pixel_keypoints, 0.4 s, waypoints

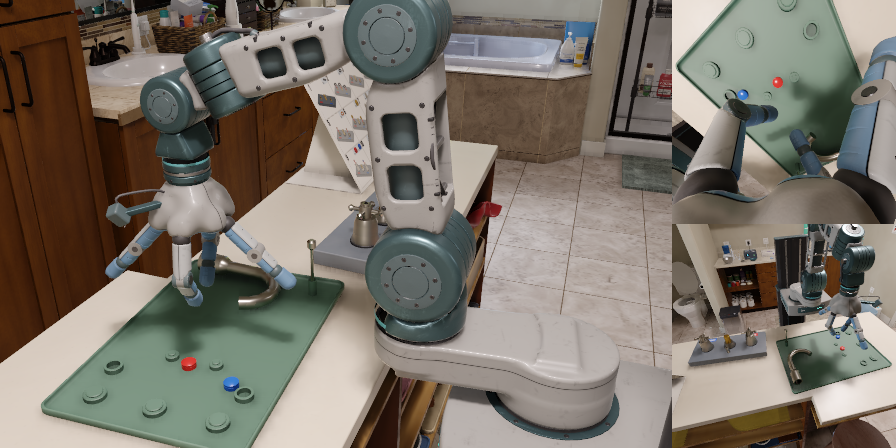R -187 84 919, 1 90 43, 14 -43 89, 30, tips 0 -24 157, 124 0 138, 0 25 157, -124 0 138. Base. Camera 589, -1 -90 -43

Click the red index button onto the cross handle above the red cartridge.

R340544496343673498355645493t500500500i500500500m500500500r500500500 B500500500
